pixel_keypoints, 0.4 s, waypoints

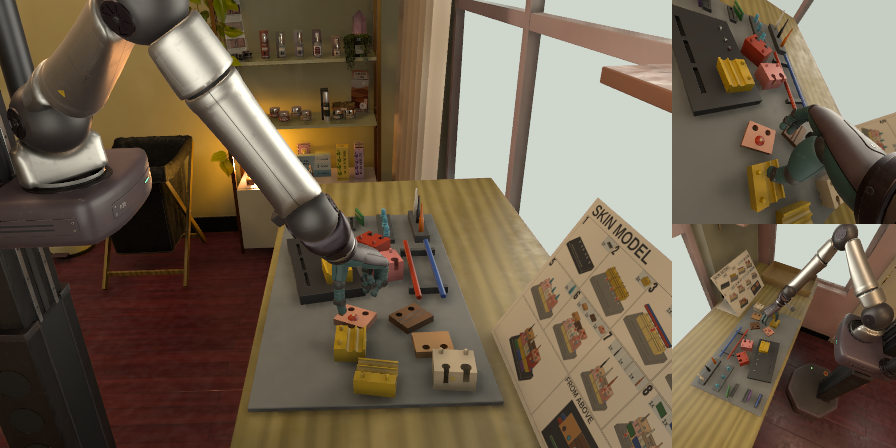R 37 131 945, 4 90 43, 66 -35 66, 63, tips 15 8 124, 24 86 126, 6 86 125, -10 40 66, -21 39 59. Base. Camera 615, -4 -90 -43

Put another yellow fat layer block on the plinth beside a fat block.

R537586361534711352542657387t500500500i500501500m500501500r500500500l500500500 B500500500
